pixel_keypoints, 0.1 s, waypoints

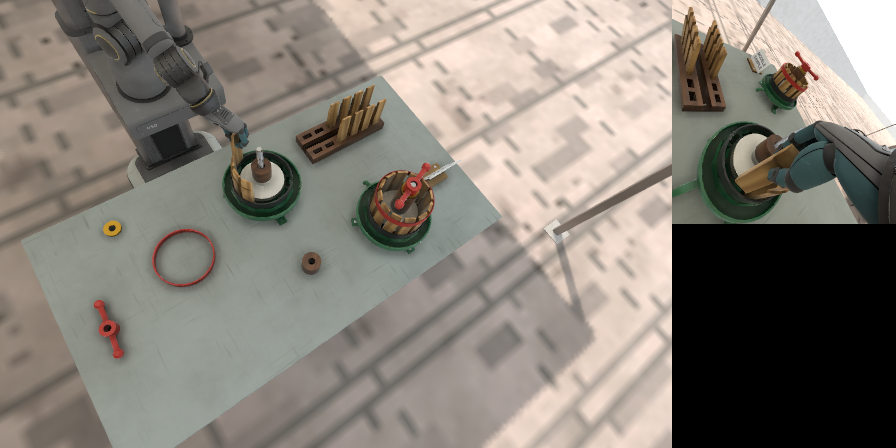R -247 -206 927, -13 38 92, 90 44 -5, 7, tips 13 30 104, 20 50 105, 5 49 105. Base. Camera 1775, 13 -38 -92

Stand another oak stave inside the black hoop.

R391330504395374504402379504t501514495i499493498m500492496 B499500500
